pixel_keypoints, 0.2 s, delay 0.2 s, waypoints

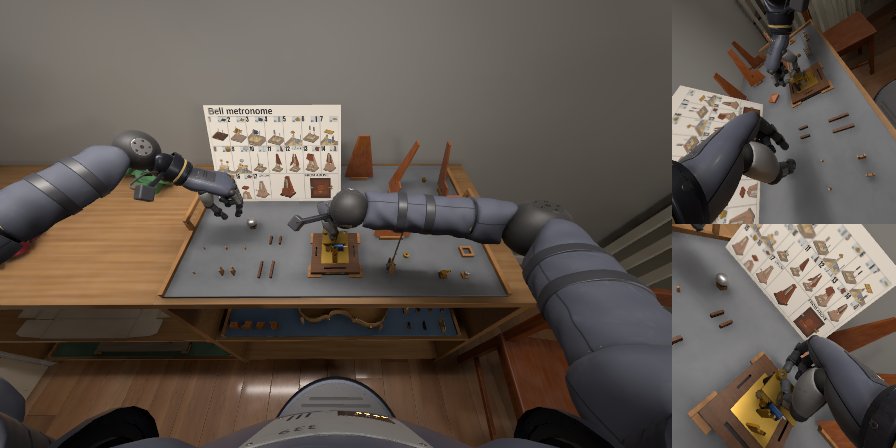R -22 24 648, 0 64 77, -31 -73 61, 1, tips 14 35 106, 18 58 107, 6 45 63, -10 43 56, -22 42 51. L -272 -26 601, 0 64 77, -96 20 -17, 7, tips 15 -31 124, 15 -63 125, 6 -44 74, -10 -40 66, -21 -39 60. Base. Head 0 50. Camera 1411, 0 -64 -77

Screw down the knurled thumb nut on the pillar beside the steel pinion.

R488466498490515502489509495t507518489i504485490m500500500r500500500l500500500 L375429500387486499401482502t500500500i500499500m501501500r500500499l500499499 B500500500 E501500
